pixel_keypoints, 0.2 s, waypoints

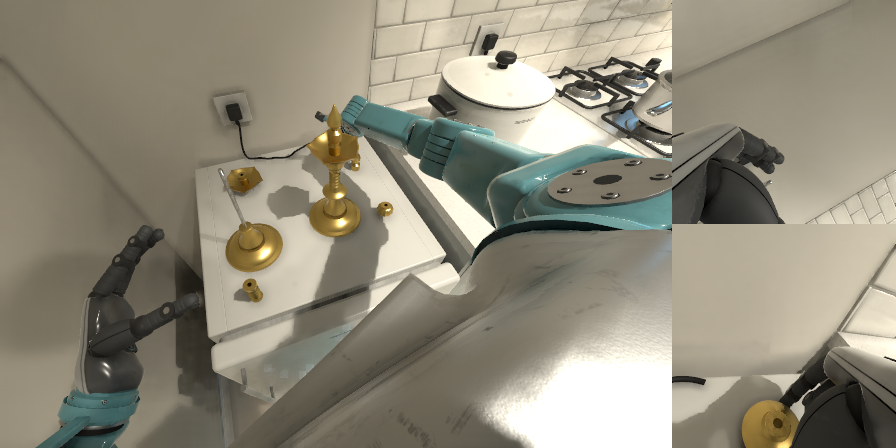R 22 -244 861, -27 48 83, 38 -74 55, 33, tips 15 13 124, 15 78 126, 6 44 63. L -197 50 316, 69 -71 10, 67 59 -44, 96, tips 15 12 123, 21 -106 124, 4 -106 125. Base. Head -43 53. Camera 561, 0 -60 -80

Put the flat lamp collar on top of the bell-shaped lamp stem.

R517328474502382482507371473t502520497i502481497m500500500 L249680499 B500500500 E500500
